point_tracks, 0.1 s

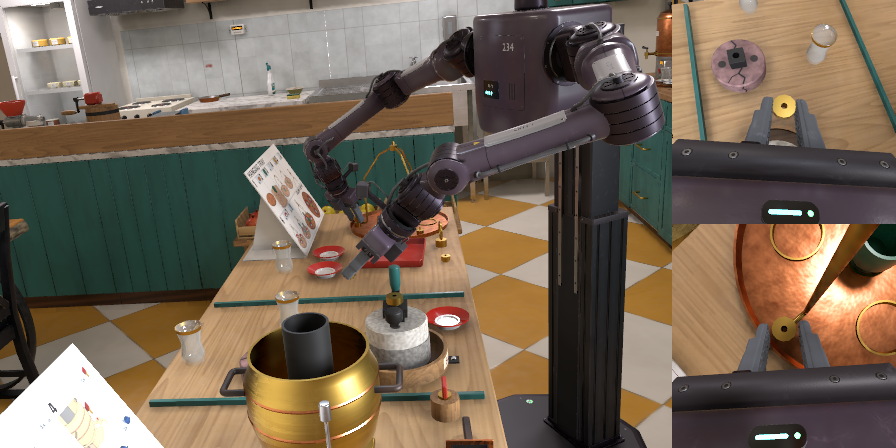R 64 -21 2082, 43 68 60, 72 14 -68, 31. L 31 86 1242, -57 64 51, 40 -32 86, 23. Base. Camera 651, -10 -95 -30
0: (339.1, 190.0, 2.010)
1: (349.0, 215.5, 2.099)
2: (360.7, 217.6, 2.064)
10: (389.6, 227.9, 1.181)
11: (355.4, 263.7, 1.261)
12: (346.8, 272.2, 1.224)
base: (0.000, 0.000, 0.000)

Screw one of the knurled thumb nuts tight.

0: (345.5, 190.9, 1.998)
1: (348.4, 216.6, 2.092)
2: (362.9, 217.3, 2.071)
10: (390.0, 227.7, 1.181)
11: (354.8, 264.4, 1.256)
12: (348.2, 271.0, 1.228)
